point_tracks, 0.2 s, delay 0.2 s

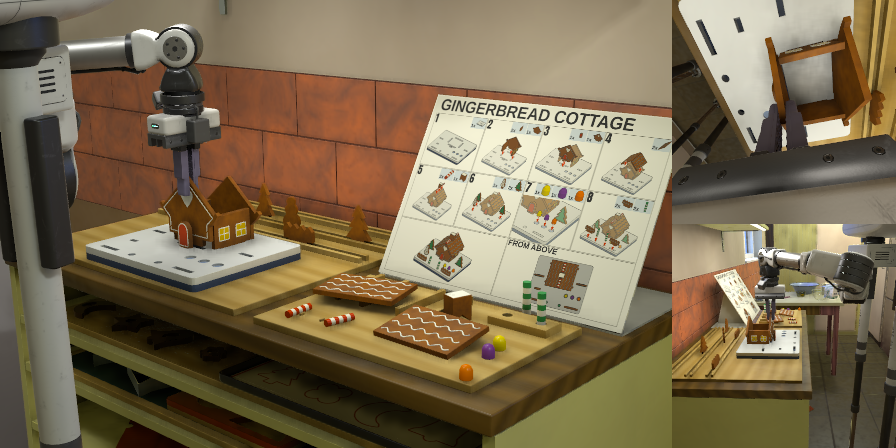R -237 -59 1718, 2 97 26, 69 -20 70, 7. Base. Camera 1360, -2 -97 -26
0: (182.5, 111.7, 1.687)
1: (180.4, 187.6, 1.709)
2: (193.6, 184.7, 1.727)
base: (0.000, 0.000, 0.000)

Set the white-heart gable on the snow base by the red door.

0: (183.2, 116.6, 1.689)
1: (182.7, 192.0, 1.713)
2: (192.5, 189.7, 1.727)
